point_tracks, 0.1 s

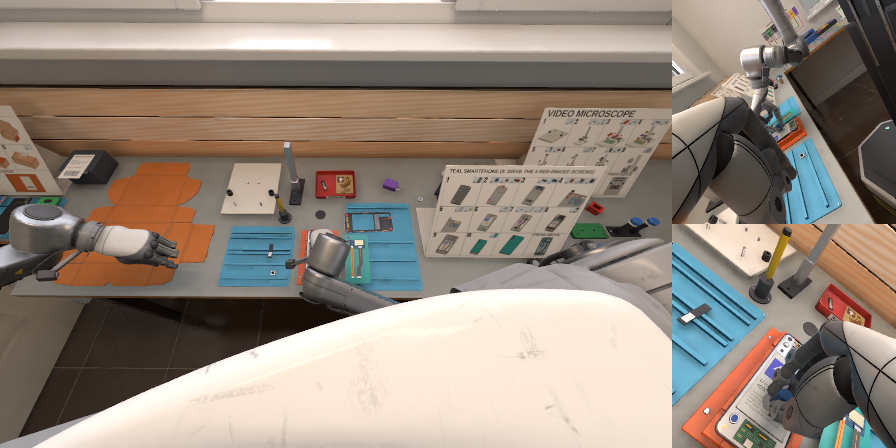R -55 101 745, -6 61 79, -12 -79 60, 3, tips 17 39 133, 26 57 134, 6 59 134, -10 36 72. L -408 100 614, 31 47 82, -95 15 27, 0, tips 23 -48 87, 19 -52 134, 6 -47 80, -11 -44 71. Base. Head -18 60. Camera 744, 0 -50 -87
0: (316.8, 233.6, 0.650)
1: (317.2, 259.8, 0.739)
2: (316.6, 253.1, 0.752)
3: (0.017, 0.039, 0.133)
4: (0.026, 0.057, 0.134)
5: (0.006, 0.059, 0.134)
6: (-0.010, 0.036, 0.072)
10: (121.7, 243.8, 0.515)
11: (167.9, 263.8, 0.616)
12: (174.1, 262.9, 0.611)
13: (0.023, -0.048, 0.087)
14: (0.019, -0.052, 0.134)
15: (0.006, -0.047, 0.080)
16: (-0.011, -0.044, 0.071)
base: (0.000, 0.000, 0.000)
head: (-0.315, 1.046)

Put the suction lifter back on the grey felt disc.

0: (316.3, 227.7, 0.669)
1: (317.4, 258.1, 0.745)
2: (316.9, 253.0, 0.760)
3: (0.020, 0.055, 0.127)
4: (0.024, 0.049, 0.131)
5: (0.006, 0.055, 0.132)
10: (121.9, 243.4, 0.515)
11: (168.0, 263.5, 0.617)
12: (174.2, 262.6, 0.611)
14: (0.018, -0.052, 0.135)
head: (-0.313, 1.046)
